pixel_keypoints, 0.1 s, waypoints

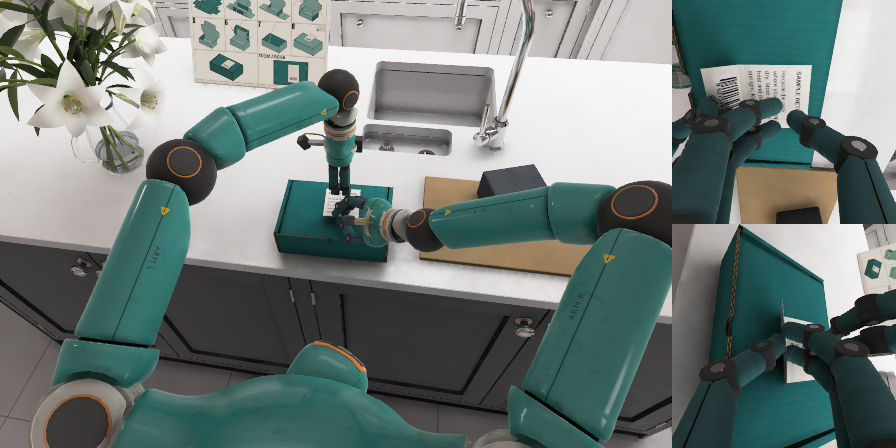R 12 -14 917, -58 -10 81, 7 -99 -8, 0, tips 0 -5 145, 12 6 147, -12 7 146. L 14 -84 944, 4 60 80, 14 -79 59, 4, tips 0 11 145, 12 -10 147, -12 -10 147. Base. Camera 824, -5 -60 -80

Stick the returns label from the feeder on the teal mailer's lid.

R544497501505498501505479501t500520489i500482491m500486493 L507384512509440511507452511t500500501i500499500m500500500 B500500500
